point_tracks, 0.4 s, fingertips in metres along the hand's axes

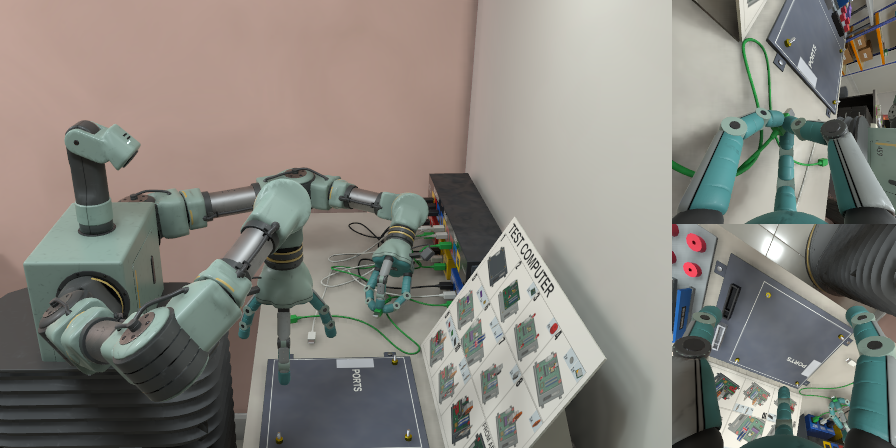R -79 193 1138, 0 91 41, -2 -41 91, 142, tips 0 -82 147, 71 41 147, -71 41 147. L 92 170 1475, -29 84 -45, -22 -52 -83, 5, tips 0 6 142, 12 -2 144, -12 -3 144. Base. Camera 805, 0 -91 -41
0: (283.2, 277.6, 1.089)
1: (283.4, 374.5, 1.064)
2: (287.3, 316.9, 1.212)
3 thumb: (0.000, -0.082, 0.147)
4 index: (0.071, 0.041, 0.147)
5 middle: (-0.071, 0.041, 0.147)
10: (394.4, 255.1, 1.529)
11: (378.7, 302.7, 1.465)
12: (380.6, 307.7, 1.485)
13 thumb: (0.000, 0.006, 0.142)
14 index: (0.012, -0.002, 0.144)
15 middle: (-0.012, -0.003, 0.144)
base: (0.000, 0.000, 0.000)

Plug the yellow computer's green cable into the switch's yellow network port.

0: (283.2, 277.5, 1.089)
1: (283.4, 374.5, 1.064)
2: (287.4, 316.9, 1.212)
10: (386.3, 247.9, 1.533)
11: (379.8, 297.2, 1.466)
12: (380.4, 302.6, 1.493)
13 thumb: (0.000, -0.008, 0.134)
14 index: (-0.014, 0.008, 0.126)
15 middle: (0.014, 0.008, 0.126)
